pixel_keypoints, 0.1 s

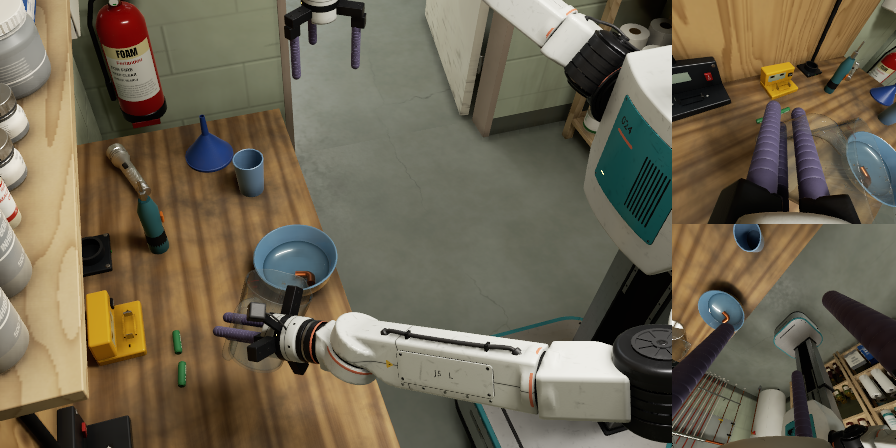R -28 -317 1273, 0 65 76, -27 -73 63, 116. L -176 168 1076, -85 -4 52, 20 -94 27, 18. Camera 1117, 0 -65 -76

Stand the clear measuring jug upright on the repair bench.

R483167500494283500476223500 L450706485394677489391696496
